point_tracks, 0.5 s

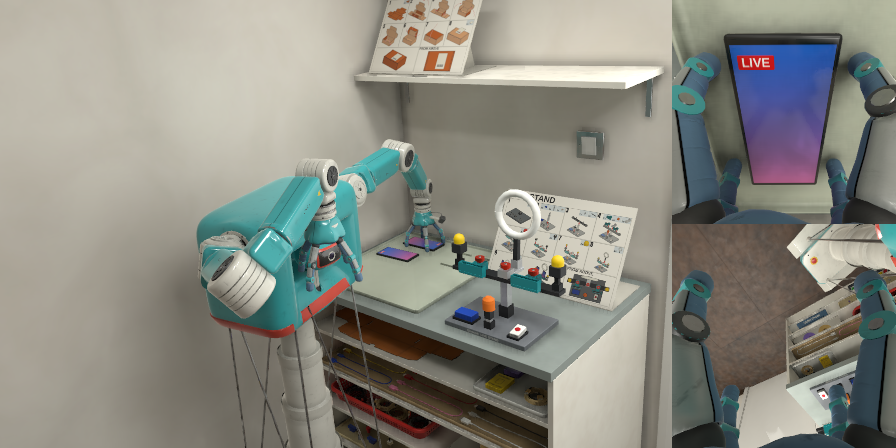R -15 102 1415, 11 93 34, 53 -34 78, 126, tips 0 -73 123, 72 0 123, 0 72 123, -72 0 123. L 332 68 2486, 11 93 34, -1 34 -94, 122, tips 0 68 123, 67 0 123, 0 -68 124, -68 0 123. Base. Camera 961, -11 -93 -34
0: (321.7, 217.9, 1.374)
1: (308.9, 285.1, 1.358)
2: (345.9, 257.6, 1.471)
3: (0.000, -0.073, 0.123)
4: (0.072, 0.000, 0.123)
5: (0.000, 0.072, 0.123)
6: (-0.072, 0.000, 0.123)
10: (421.9, 211.1, 2.446)
11: (426.2, 248.5, 2.419)
12: (421.7, 234.5, 2.553)
13: (0.000, 0.068, 0.123)
14: (0.067, 0.000, 0.123)
15: (0.000, -0.068, 0.124)
16: (-0.068, 0.000, 0.123)
base: (0.000, 0.000, 0.000)

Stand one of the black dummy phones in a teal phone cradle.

0: (321.6, 217.9, 1.374)
1: (308.9, 285.1, 1.358)
2: (345.9, 257.6, 1.471)
10: (421.9, 211.6, 2.447)
11: (426.0, 248.3, 2.427)
12: (421.9, 235.5, 2.549)
13: (0.000, 0.062, 0.123)
14: (0.060, 0.000, 0.123)
15: (0.000, -0.061, 0.124)
16: (-0.059, 0.000, 0.123)
